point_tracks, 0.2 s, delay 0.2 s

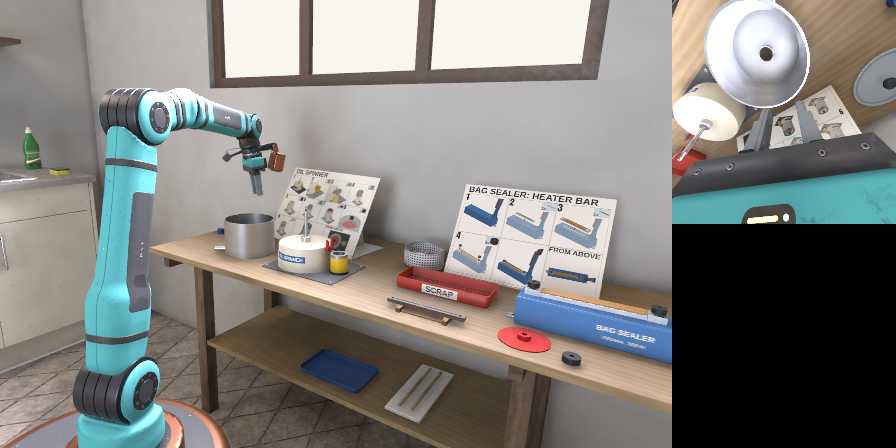R -276 -116 1546, 11 95 28, -46 -20 86, 34. Base. Camera 470, 2 -97 -24
0: (251.1, 156.5, 1.512)
1: (259.1, 191.3, 1.523)
2: (254.4, 189.3, 1.569)
base: (0.000, 0.000, 0.000)

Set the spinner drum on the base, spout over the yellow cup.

0: (246.0, 165.2, 1.557)
1: (247.8, 199.7, 1.561)
2: (246.6, 197.0, 1.611)
